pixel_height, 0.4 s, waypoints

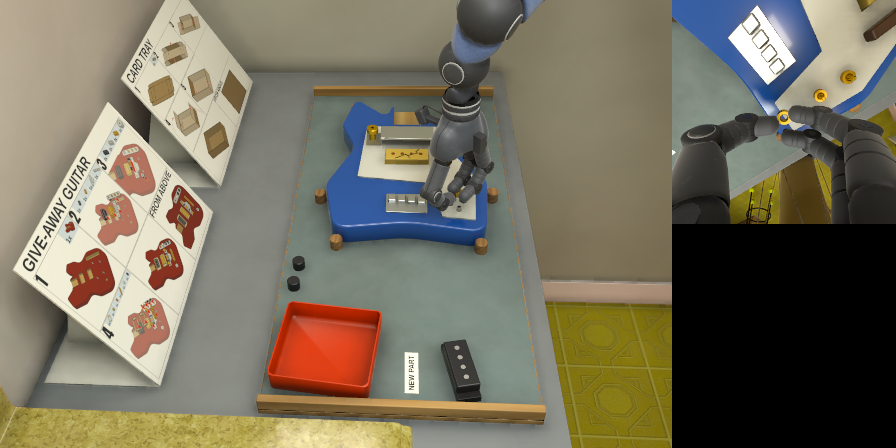R 170 817 963, 1 100 -1, 73 0 69, 5, tips 0 -17 159, 15 14 162, -15 7 158. Base. Camera 911, -3 67 74, 100 5 0

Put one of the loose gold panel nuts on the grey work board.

R403215093501541500495t500503499i500494496m500501501 B500501499
